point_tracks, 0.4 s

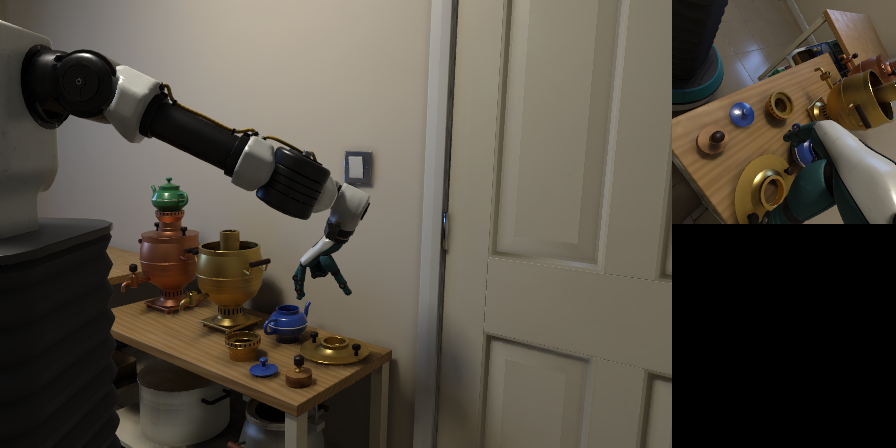R -29 158 1194, 20 95 25, -93 10 36, 96, tips 15 -12 123, 23 106 124, 6 106 125, -10 40 66, -21 39 60. Base. Camera 525, 2 -99 -15
0: (311.4, 242.4, 1.165)
1: (345.8, 289.6, 1.173)
2: (299.7, 292.5, 1.215)
3: (0.015, -0.012, 0.123)
4: (0.023, 0.106, 0.124)
5: (0.006, 0.106, 0.125)
6: (-0.010, 0.040, 0.066)
7: (-0.021, 0.039, 0.060)
base: (0.000, 0.000, 0.000)

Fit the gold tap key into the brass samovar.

0: (295.0, 276.9, 1.119)
1: (328.9, 324.3, 1.146)
2: (278.7, 326.9, 1.166)
6: (-0.010, 0.040, 0.067)
